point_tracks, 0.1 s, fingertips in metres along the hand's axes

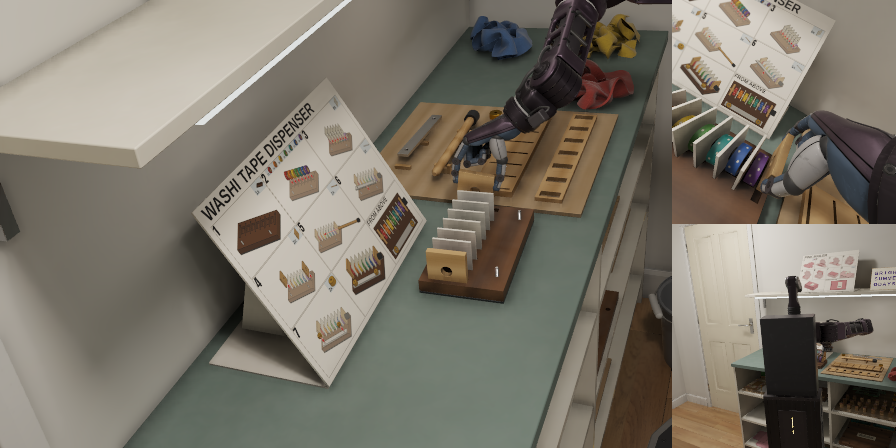R 234 -73 1392, -10 94 32, -93 -21 32, 37, tips 13 6 105, 13 72 106, 6 38 53, -9 36 47, -18 35 43. Base. Camera 785, -14 -84 -53
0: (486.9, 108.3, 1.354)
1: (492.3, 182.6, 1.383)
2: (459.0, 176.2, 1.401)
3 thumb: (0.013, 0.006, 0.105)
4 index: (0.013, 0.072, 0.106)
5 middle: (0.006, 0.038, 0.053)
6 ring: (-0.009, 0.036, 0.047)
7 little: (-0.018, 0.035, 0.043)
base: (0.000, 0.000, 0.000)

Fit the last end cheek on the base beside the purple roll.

0: (486.9, 109.4, 1.354)
1: (487.7, 182.8, 1.386)
2: (463.5, 178.1, 1.399)
3 thumb: (0.014, 0.029, 0.102)
4 index: (0.014, 0.049, 0.102)
6 ring: (-0.009, 0.036, 0.046)
7 little: (-0.018, 0.036, 0.043)
